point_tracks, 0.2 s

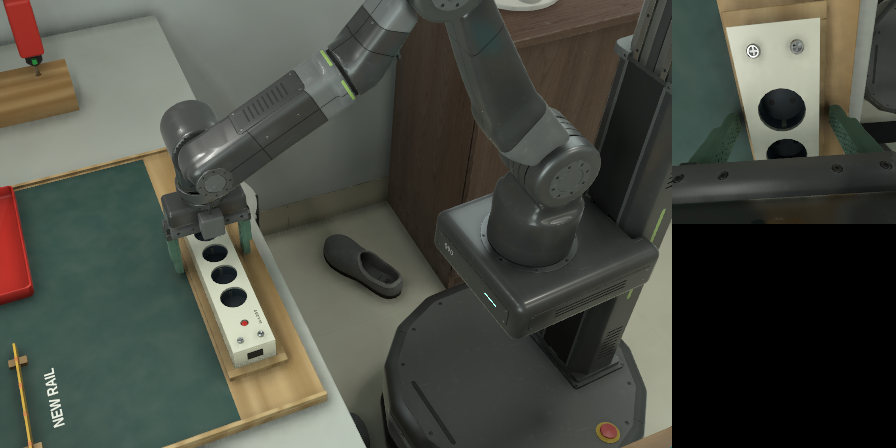R -185 45 1195, 0 71 71, 92 -27 27, 92. Camera 910, 0 -71 -71
0: (202.0, 193.9, 1.110)
1: (174.5, 263.4, 1.180)
2: (246.9, 242.5, 1.210)

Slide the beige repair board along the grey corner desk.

0: (208.5, 194.1, 1.115)
1: (180.7, 263.2, 1.185)
2: (252.7, 242.4, 1.215)
